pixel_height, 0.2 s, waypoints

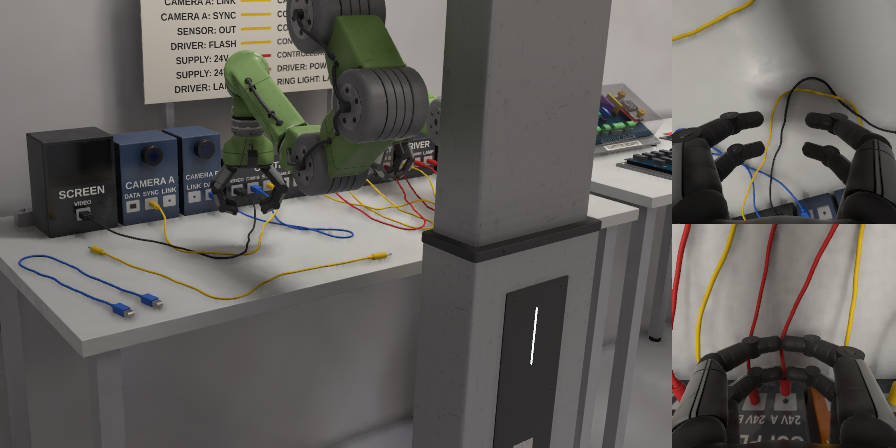R 138 519 1993, 3 100 3, -83 5 -56, 0, tips 19 -9 131, 18 5 131, -18 8 130, -18 -9 131. L -151 476 1555, 0 100 0, -99 0 -17, 40, tips 19 28 131, 18 -28 131, -18 -29 131, -18 29 131. Base. Camera 551, 1 30 95, 100 -2 0

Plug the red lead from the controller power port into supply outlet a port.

R387177033500501500500t500505496i500492495m500494497r500507496 L248211075500500500501t500500500i500500500m500500500r500500500
